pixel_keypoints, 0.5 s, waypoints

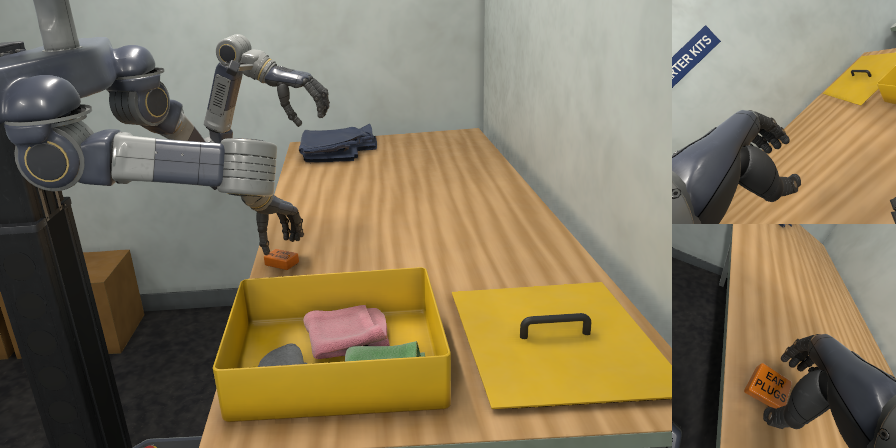R -139 43 1468, 8 92 37, 53 -36 77, 69, tips 15 5 124, 21 89 125, 4 89 125, -12 89 122, -27 88 110. L -63 -254 1460, 40 88 26, -88 28 39, 46, tips 15 -16 124, 21 -77 126, 4 -78 126, -13 -78 121, -28 -80 109. Base. Camera 639, -8 -92 -38

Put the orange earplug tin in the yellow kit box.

R437480510432559512453539508t500502500i500498500m500498500r500498500l500500500 L451267500460346501485330499t500500500i500501500m500500500r500500500l500500500 B500500500
